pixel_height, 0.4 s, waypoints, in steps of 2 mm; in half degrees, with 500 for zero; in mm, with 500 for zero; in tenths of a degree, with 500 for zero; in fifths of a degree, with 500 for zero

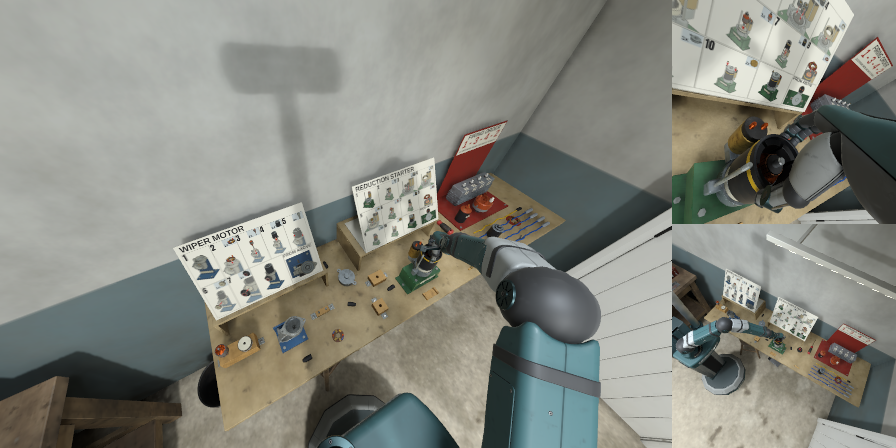R 374 738 478, 1 100 -1, 29 0 96, 69, tips 15 6 125, 23 90 126, 6 91 125. Base. Head 62 50. Camera 961, 0 77 64, 100 0 0

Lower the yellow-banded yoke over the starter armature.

R431251111499500500485t501529496i498483500m500486498 B499500500
